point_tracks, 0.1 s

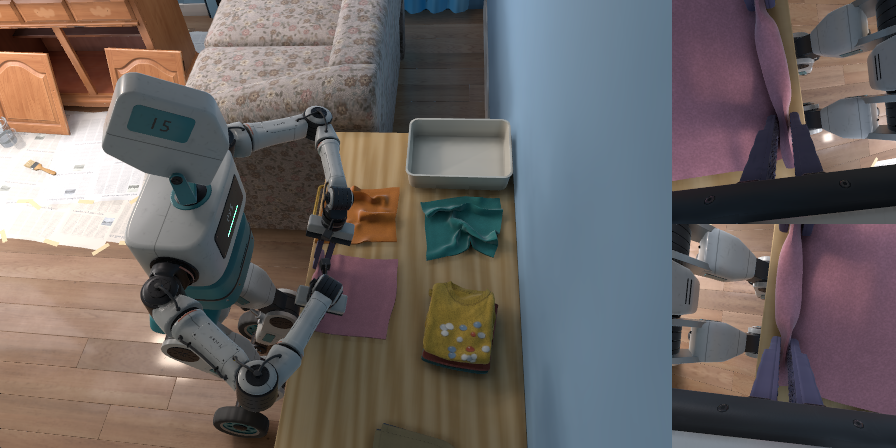R -62 247 1673, -16 34 93, 97 23 9, 10. L -48 121 1766, -22 73 64, -97 -23 -8, 16. Base. Camera 1493, -11 -60 -79
0: (318.6, 301.4, 1.562)
1: (307.5, 309.6, 1.671)
2: (318.0, 311.9, 1.674)
10: (327.7, 234.6, 1.688)
11: (313.0, 262.3, 1.764)
12: (324.9, 265.0, 1.767)
base: (0.000, 0.000, 0.000)

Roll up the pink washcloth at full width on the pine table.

0: (318.6, 301.4, 1.561)
1: (307.0, 309.5, 1.671)
2: (318.6, 312.1, 1.674)
10: (327.7, 234.6, 1.688)
11: (313.8, 262.4, 1.764)
12: (324.1, 264.8, 1.767)
